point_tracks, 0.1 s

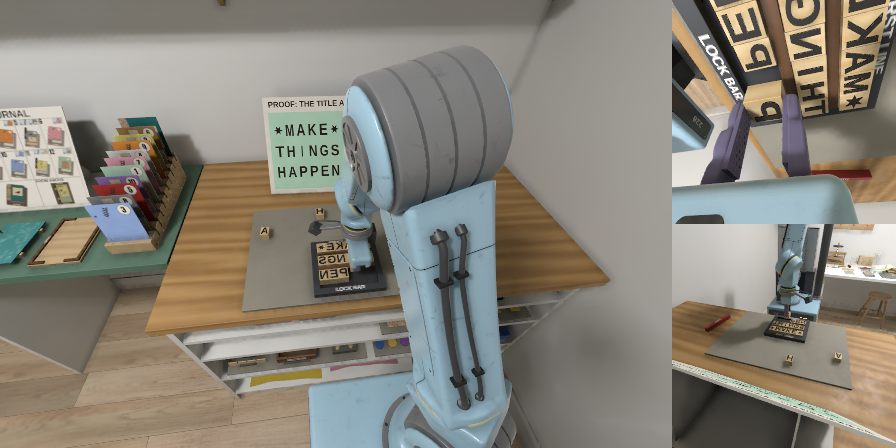R 44 75 674, 0 69 73, -10 -72 68, 29. Camera 620, 0 -69 -72
0: (355.9, 219.4, 0.587)
1: (354.8, 262.2, 0.657)
2: (351.8, 246.1, 0.691)

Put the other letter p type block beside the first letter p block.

0: (355.3, 222.5, 0.588)
1: (353.3, 260.1, 0.668)
2: (351.9, 253.4, 0.682)
